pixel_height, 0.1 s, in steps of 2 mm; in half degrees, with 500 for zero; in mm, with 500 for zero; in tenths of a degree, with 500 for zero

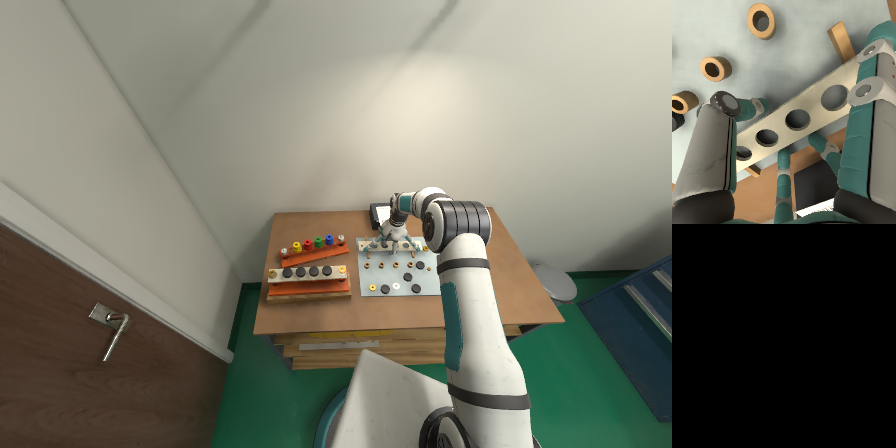R 236 858 613, 0 100 0, -1 0 100, 66, tips 0 -41 147, 111 -36 131, 24 33 146, -24 33 147, -112 -36 130. Base. Camera 1738, 0 76 65, 100 0 0

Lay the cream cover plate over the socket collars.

R389243440500500500496t500504500i502499498m498498500r502497500l499499499
